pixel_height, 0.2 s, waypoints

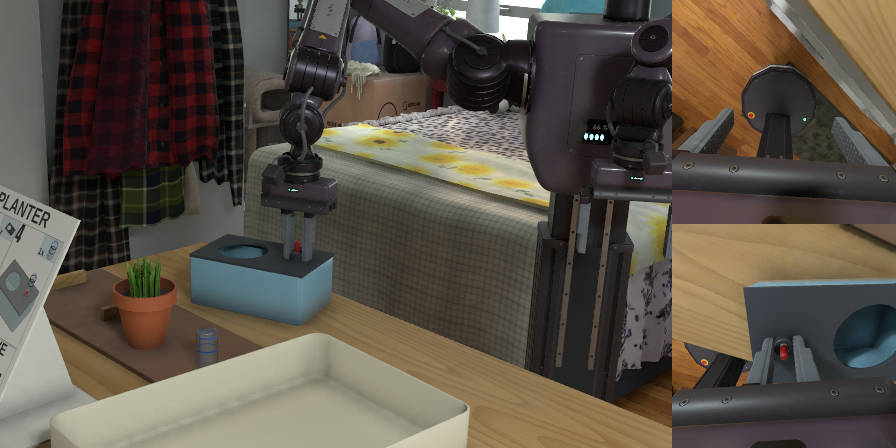R -42 510 1479, 0 100 0, -94 0 35, 20. L 428 436 1337, 0 100 0, -99 0 11, 110. Base. Camera 608, 1 30 95, 100 -4 0

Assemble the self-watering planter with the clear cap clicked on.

R297251097500500500536 L624246171500500500500 B500500500
